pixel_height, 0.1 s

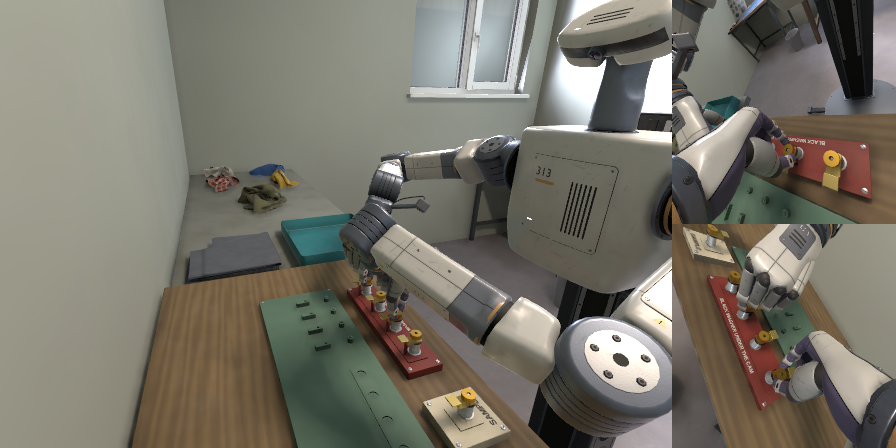R 74 395 709, 0 100 0, -55 -1 -83, 6, tips 14 31 124, 15 61 125, 7 44 63, -10 42 57, -22 41 51. L 121 393 576, 0 100 0, -55 0 -83, 6, tips 15 -32 124, 16 -62 126, 7 -45 63, -10 -42 56, -22 -42 51. Base. Camera 457, 0 35 94, 100 0 0

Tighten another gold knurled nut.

R366277062501498500499t500499500i500501500m500501500r500499501l500500501 L396309064500498500498t500501500i500499500m500501501r500500500l501501500 B500500500
